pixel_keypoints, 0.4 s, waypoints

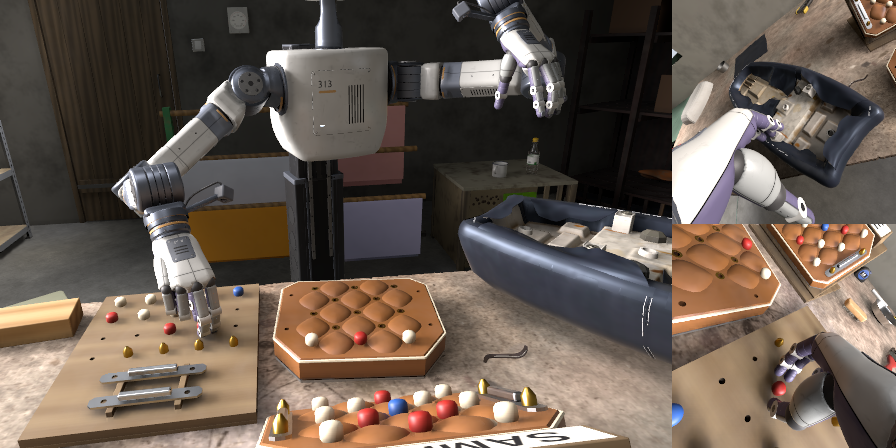R -208 150 740, 3 93 36, 53 30 -79, 28, tips 15 25 124, 23 68 125, 6 68 125, -10 40 66, -21 39 59. L 346 -221 893, 2 93 36, -38 -33 86, 96, tips 15 12 123, 21 -106 124, 4 -106 125, -13 -107 122, -28 -104 102. Base. Camera 436, -2 -93 -36

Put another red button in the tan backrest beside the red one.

R357538500363634494371650506t500506500i500494500m500494500r500501499l500500500 L689222500 B500500500
